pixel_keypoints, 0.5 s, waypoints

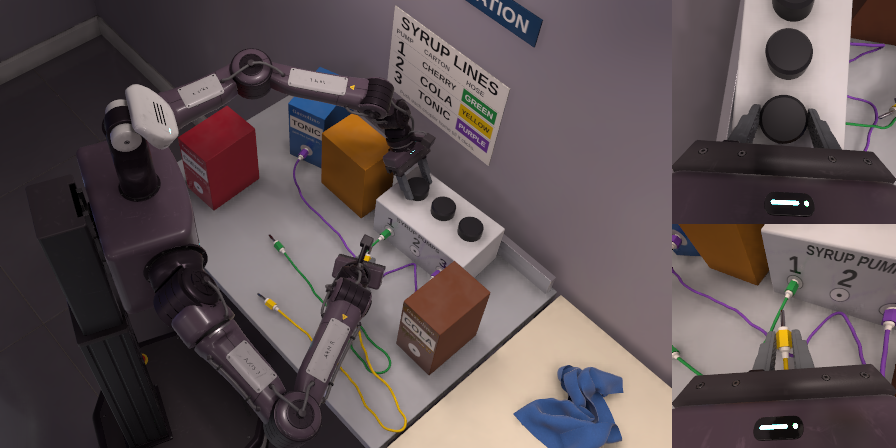R 72 89 1922, 21 -20 96, 95 26 -15, 19. L 202 -91 1982, 34 79 50, -70 57 -43, 60. Base. Camera 1704, 2 -58 -81

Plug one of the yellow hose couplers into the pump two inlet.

R537568525557557518563565517 L565383499571456500589433498 B500500500
